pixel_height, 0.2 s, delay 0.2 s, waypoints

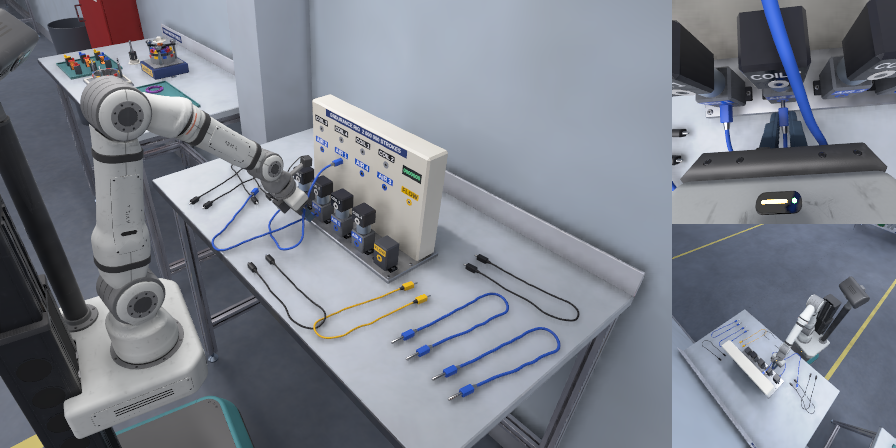R -78 768 1113, 41 86 31, 62 0 -79, 13. Base. Camera 811, 0 58 81, 100 0 0

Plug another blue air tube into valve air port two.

R313211043501500498487 B500500500
